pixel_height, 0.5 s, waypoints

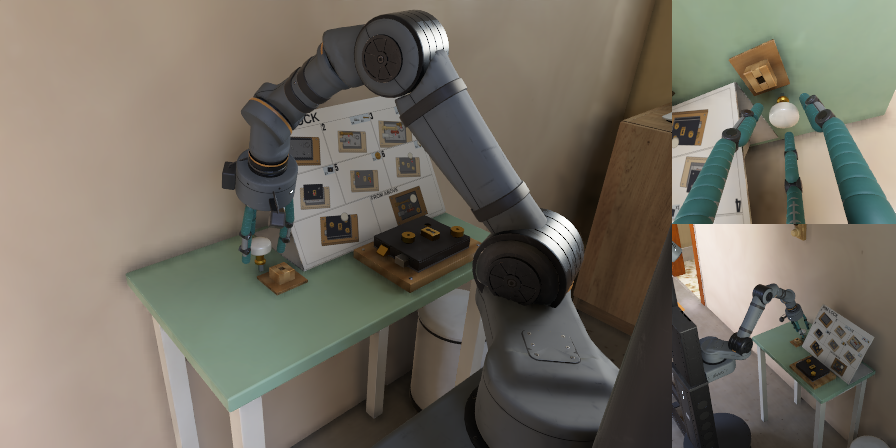R -139 494 853, -16 93 32, -50 20 -84, 66. Base. Camera 558, 1 47 88, 100 -1 0

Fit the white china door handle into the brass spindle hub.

R258246053500500500500
